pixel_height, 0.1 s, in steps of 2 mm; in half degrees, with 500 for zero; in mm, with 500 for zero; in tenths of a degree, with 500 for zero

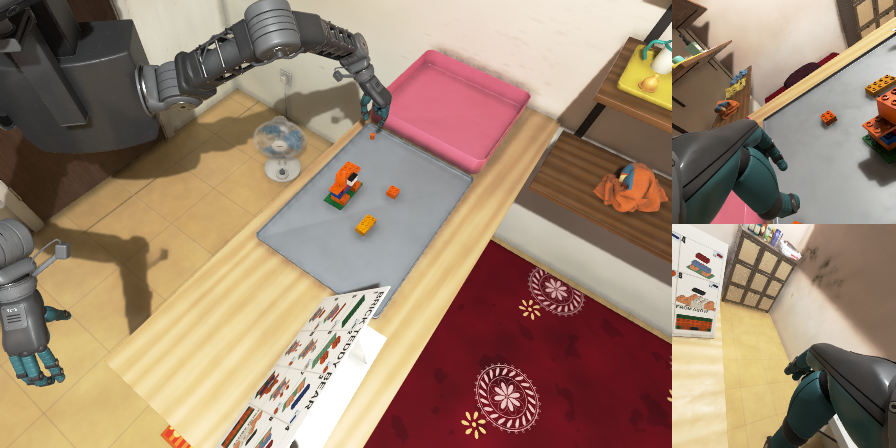R -470 770 220, 0 100 0, 21 0 -98, 96, tips 15 -12 123, 21 106 124, 4 106 125, -13 107 122. L 165 864 967, 0 100 1, -86 -1 51, 20, tips 15 -22 124, 16 -71 126, 6 -44 74, -10 -40 66. Base. Camera 1781, 5 83 55, 100 -5 0

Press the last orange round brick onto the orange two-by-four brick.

R060344505 L375118444500489499499t500500500i500500500m500500500r500499499
